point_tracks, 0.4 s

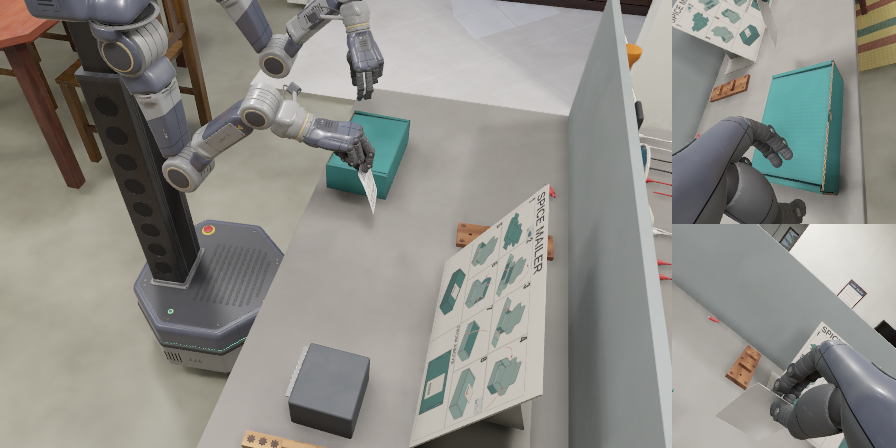R 53 -121 1164, 46 67 58, 88 -23 -43, 0, tips 15 41 124, 23 52 125, 6 52 125, -10 43 56, -22 42 50. L 58 -344 1441, 1 63 78, -32 -74 60, 43, tips 15 -18 124, 24 -76 125, 6 -76 126, -9 -40 66, -21 -39 60. Base. Camera 942, -1 -70 -72
0: (333.9, 118.3, 1.094)
1: (356.4, 165.3, 1.168)
2: (365.1, 162.6, 1.159)
3: (0.015, 0.041, 0.124)
4: (0.023, 0.052, 0.125)
5: (0.006, 0.052, 0.125)
6: (-0.010, 0.043, 0.056)
7: (-0.022, 0.042, 0.050)
10: (359.0, 46.2, 1.348)
11: (353.7, 80.0, 1.460)
12: (362.2, 94.9, 1.422)
13: (0.015, -0.018, 0.124)
14: (0.024, -0.076, 0.125)
15: (0.006, -0.076, 0.126)
16: (-0.009, -0.040, 0.066)
17: (-0.021, -0.039, 0.060)
base: (0.000, 0.000, 0.000)

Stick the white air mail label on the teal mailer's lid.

0: (329.0, 97.7, 1.182)
1: (360.1, 140.6, 1.240)
2: (367.3, 136.7, 1.229)
3: (0.016, 0.049, 0.121)
4: (0.022, 0.047, 0.123)
5: (0.006, 0.047, 0.123)
6: (-0.010, 0.044, 0.055)
7: (-0.021, 0.042, 0.050)
10: (366.5, 50.7, 1.326)
11: (363.0, 83.5, 1.440)
12: (368.0, 99.7, 1.402)
16: (-0.010, -0.040, 0.065)
17: (-0.022, -0.039, 0.060)
